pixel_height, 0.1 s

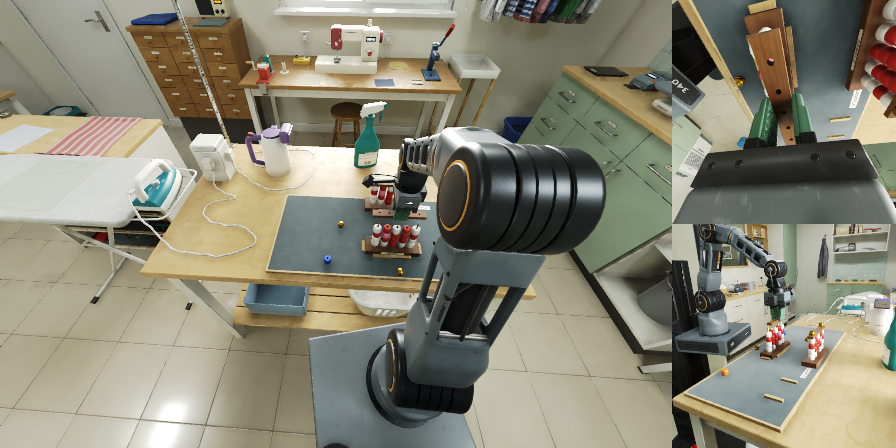R 180 504 456, 0 100 1, 6 -1 100, 21. Base. Camera 672, 0 77 63, 100 0 0

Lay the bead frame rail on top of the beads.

R400215168499500500479 B500500500
